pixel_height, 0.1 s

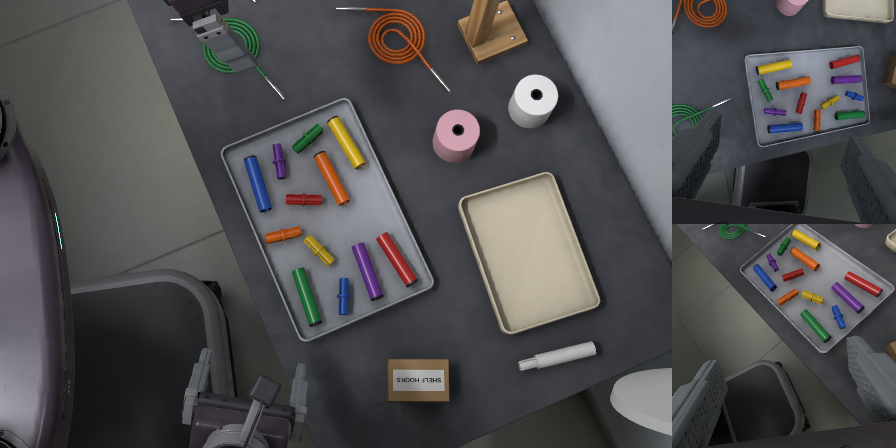R -95 1105 96, 4 74 68, 98 8 -15, 94. L -112 1058 485, 39 90 -20, 8 -25 -97, 94. Base. Camera 1370, 0 97 23, 100 0 0

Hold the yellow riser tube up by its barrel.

R251344260493501506500 L253033290501510496500
